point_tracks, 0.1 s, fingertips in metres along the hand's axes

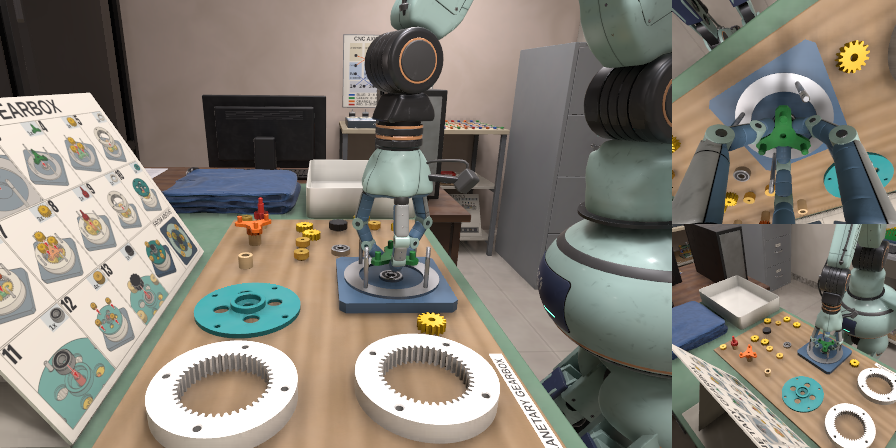R 79 44 608, -1 95 31, -85 16 -51, 24, tips 0 -21 145, 17 9 146, -17 9 145. Base. Camera 288, 1 -95 -31
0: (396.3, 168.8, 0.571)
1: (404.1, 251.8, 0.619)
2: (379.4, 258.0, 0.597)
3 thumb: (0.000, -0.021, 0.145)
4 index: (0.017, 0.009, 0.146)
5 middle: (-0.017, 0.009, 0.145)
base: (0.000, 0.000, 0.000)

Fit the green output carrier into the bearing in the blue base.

0: (396.2, 172.6, 0.572)
1: (399.9, 256.1, 0.617)
2: (383.5, 260.3, 0.602)
3 thumb: (0.000, -0.016, 0.144)
4 index: (0.010, 0.006, 0.142)
5 middle: (-0.011, 0.006, 0.143)
